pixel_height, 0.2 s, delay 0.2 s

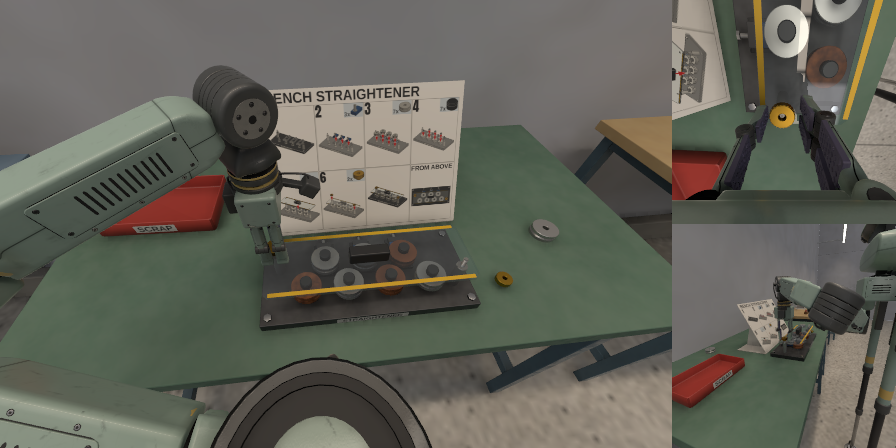R -108 387 293, 0 100 0, 13 0 -99, 38. Base. Head -7 49. Camera 495, 0 75 66, 100 0 0

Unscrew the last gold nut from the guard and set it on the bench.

R273244108500608500500 B500500500
